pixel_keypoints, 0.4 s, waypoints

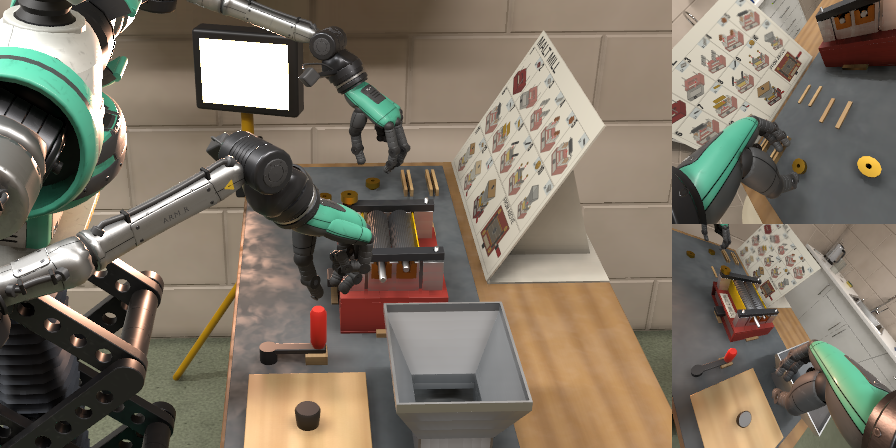R -9 71 1218, -1 87 49, 80 -29 52, 18, tips 15 31 124, 23 63 125, 6 64 125, -10 40 66, -21 39 60. L 70 -112 1824, -1 88 48, -88 -24 41, 40, tips 15 -20 124, 24 -74 125, 6 -74 125, -10 -40 66, -22 -39 60. Base. Camera 858, 0 -87 -49

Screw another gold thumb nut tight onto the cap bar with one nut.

R492454500477596499506579501t500501500r500500500l499500500 L536339512518425512551437511t500500500i500500500m500500500r500500499l500500500
